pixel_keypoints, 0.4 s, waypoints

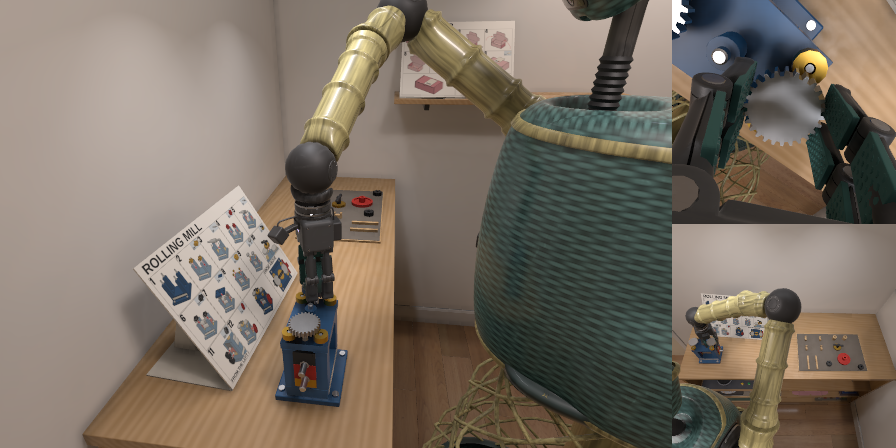R -39 114 753, 1 90 43, -28 -41 87, 49. Base. Camera 624, -1 -90 -44

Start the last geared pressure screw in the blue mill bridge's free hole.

R477503498469597508487575489 B500500500
